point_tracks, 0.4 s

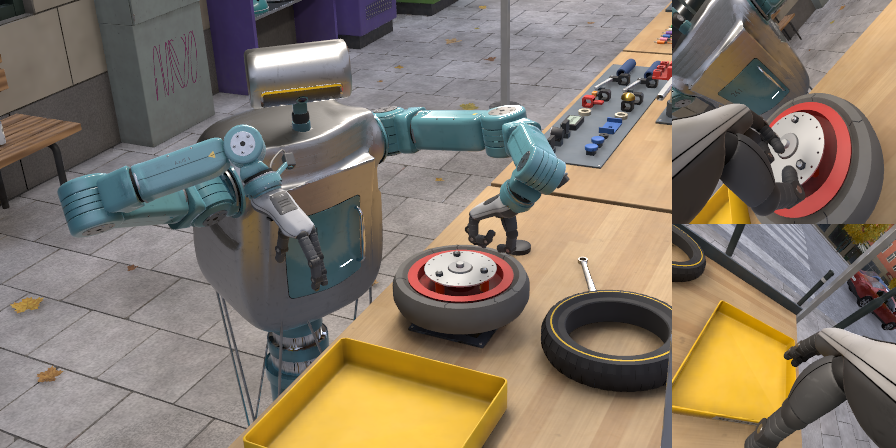R -61 74 1578, 8 89 44, 61 31 -73, 96, tips 15 -12 123, 21 106 124, 4 106 125. L 296 53 1783, 7 90 43, 78 22 -58, 10, tips 17 -29 107, 18 -65 107, 6 -43 74. Base. Camera 1020, -8 -90 -44
0: (291.6, 202.5, 1.525)
1: (279.2, 255.4, 1.621)
2: (319.0, 279.0, 1.536)
3: (0.015, -0.012, 0.123)
4: (0.021, 0.106, 0.124)
5: (0.004, 0.106, 0.125)
10: (490.5, 193.5, 1.731)
11: (497.7, 252.9, 1.775)
12: (483.7, 249.2, 1.792)
13: (0.017, -0.029, 0.107)
14: (0.018, -0.065, 0.107)
15: (0.006, -0.043, 0.074)
base: (0.000, 0.000, 0.000)

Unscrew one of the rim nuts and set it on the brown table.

0: (291.2, 202.6, 1.525)
1: (279.0, 255.5, 1.621)
2: (318.7, 279.2, 1.535)
10: (482.5, 195.9, 1.744)
11: (487.9, 255.8, 1.784)
12: (478.1, 250.0, 1.808)
13: (0.018, -0.029, 0.107)
14: (0.018, -0.066, 0.107)
